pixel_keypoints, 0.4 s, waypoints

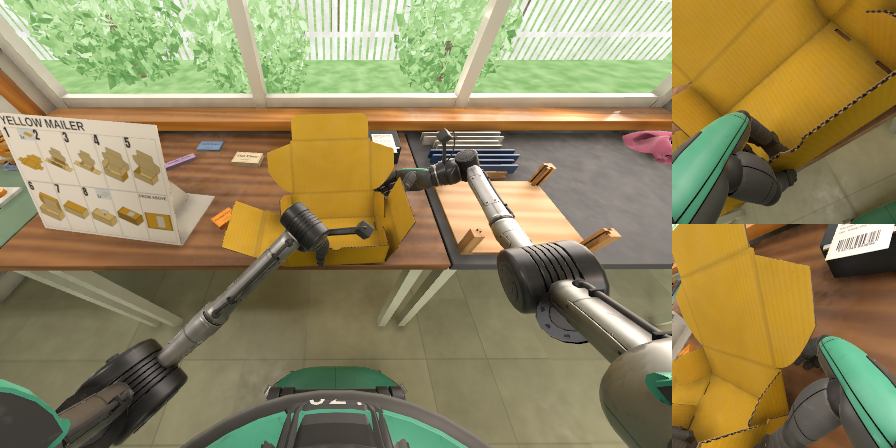R 134 -86 645, -80 60 1, -32 -44 84, 96, tips 15 -13 123, 21 106 124, 4 106 125, -13 107 122, -28 104 102. L -38 92 563, 0 78 62, 4 62 -78, 0, tips 15 -40 123, 20 -52 124, 8 -53 123, -12 -52 120, -27 -52 109. Base. Head 0 45. Camera 1300, 0 -62 -79

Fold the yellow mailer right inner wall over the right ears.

R576425451552476445532453453t500500500i500499500m500500500l500500500 L481497504484558502484549502t505464479i500519490m497514491r500501499l500500500 B500500500
